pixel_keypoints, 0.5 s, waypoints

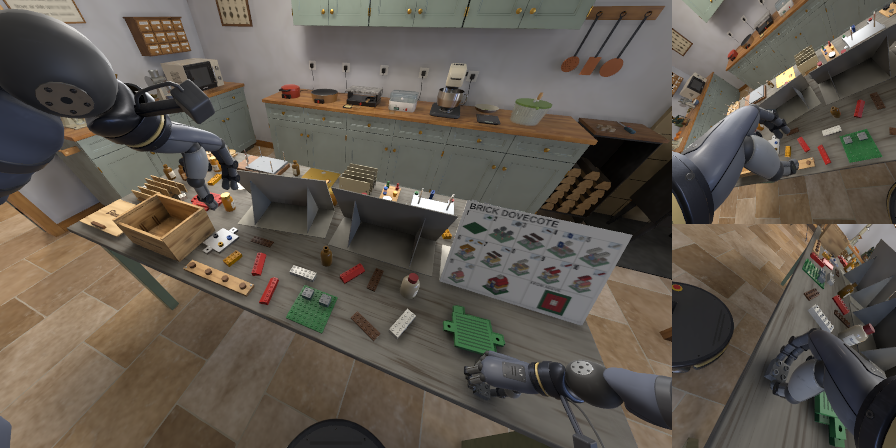R 372 414 567, 1 73 68, -90 -29 32, 30, tips 15 23 124, 24 68 125, 6 67 125, -10 40 66, -22 39 59. L -203 -56 394, 0 73 68, -15 68 -72, 43, tips 15 -18 125, 24 -76 125, 6 -76 126, -10 -40 67, -21 -39 59. Base. Head 0 43. Camera 710, 0 -73 -68

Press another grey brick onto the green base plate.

R686704390665733411649723402t502530490i499487497m500487494r500500497l501500497 L354345501374468496394436505t500500500i500501500m500501500r500501499l500500500 B500500500 E501500
